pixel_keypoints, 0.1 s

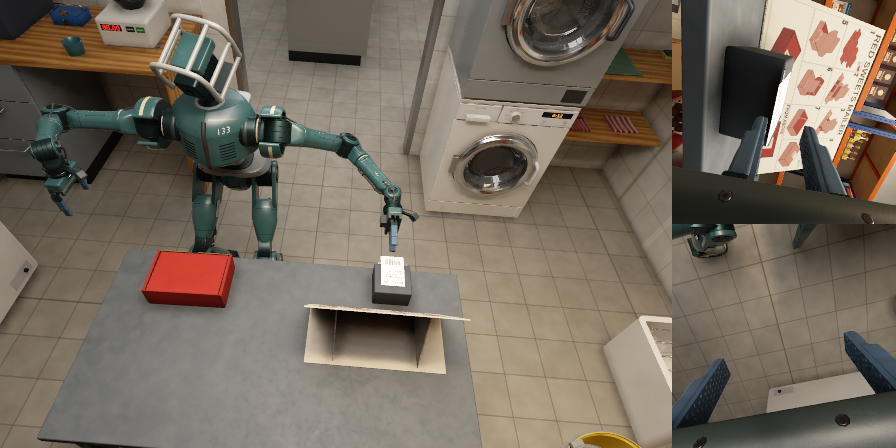R -859 -82 1360, -4 64 76, -7 76 -64, 110. L 194 72 1390, -6 84 -53, 3 -53 -85, 32. Base. Camera 1194, 4 -64 -76

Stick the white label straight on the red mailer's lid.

R225422500 L555496496558534493555546493 B500500500
